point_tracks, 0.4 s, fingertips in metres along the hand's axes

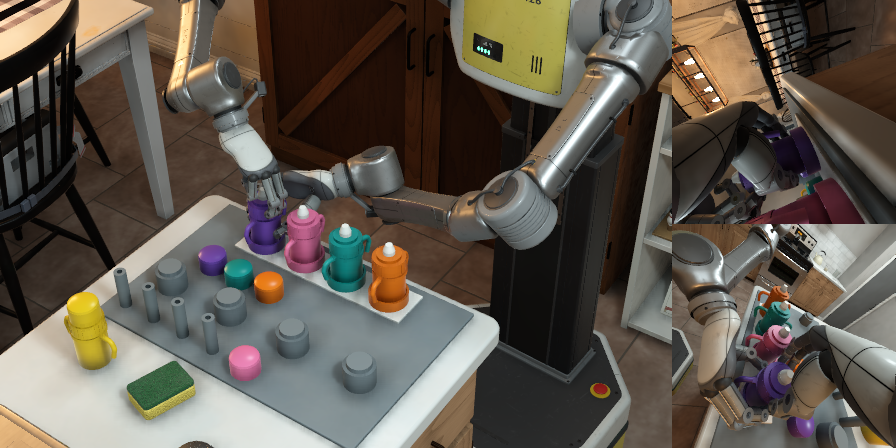R -132 -43 2044, 3 78 63, 56 51 -65, 55, tips 12 13 134, 26 85 136, 6 83 135, -11 46 60. L -127 1 2088, -67 68 -29, 70 44 -57, 50, tips 13 -17 134, 26 -82 135, 7 -83 135, -10 -83 131. Base. Camera 1366, -3 -78 -63
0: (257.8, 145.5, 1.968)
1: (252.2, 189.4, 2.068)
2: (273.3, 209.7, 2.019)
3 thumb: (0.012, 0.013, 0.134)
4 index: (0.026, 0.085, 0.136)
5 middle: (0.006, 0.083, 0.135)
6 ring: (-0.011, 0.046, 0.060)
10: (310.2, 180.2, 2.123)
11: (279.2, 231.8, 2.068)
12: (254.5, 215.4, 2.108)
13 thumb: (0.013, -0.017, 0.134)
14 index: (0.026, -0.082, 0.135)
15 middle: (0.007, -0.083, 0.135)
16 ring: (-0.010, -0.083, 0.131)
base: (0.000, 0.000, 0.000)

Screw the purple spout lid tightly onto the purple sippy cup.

0: (258.4, 145.8, 1.967)
1: (239.6, 198.3, 2.048)
2: (287.2, 200.8, 2.038)
3 thumb: (0.012, 0.009, 0.134)
4 index: (0.025, 0.092, 0.136)
5 middle: (0.007, 0.092, 0.135)
6 ring: (-0.010, 0.043, 0.069)
10: (310.1, 180.6, 2.123)
11: (276.4, 230.4, 2.073)
12: (257.0, 217.5, 2.104)
13 thumb: (0.021, -0.072, 0.111)
14 index: (0.022, -0.050, 0.125)
15 middle: (0.006, -0.065, 0.130)
16 ring: (-0.010, -0.075, 0.130)
